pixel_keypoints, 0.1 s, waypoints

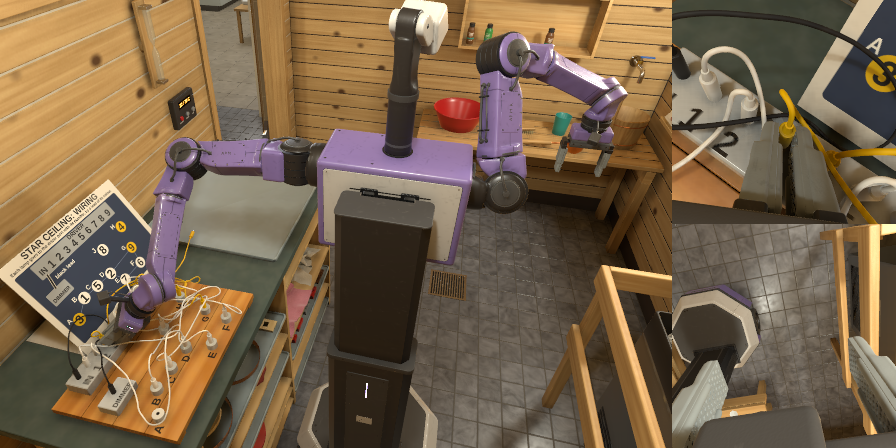R 669 -154 1272, 0 79 62, 97 15 -19, 94. L -574 285 1158, -71 64 30, -22 -60 77, 10. Base. Camera 1023, 1 -79 -62

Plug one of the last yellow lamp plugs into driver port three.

R754357500 L301626501275658504272676497 B500500500
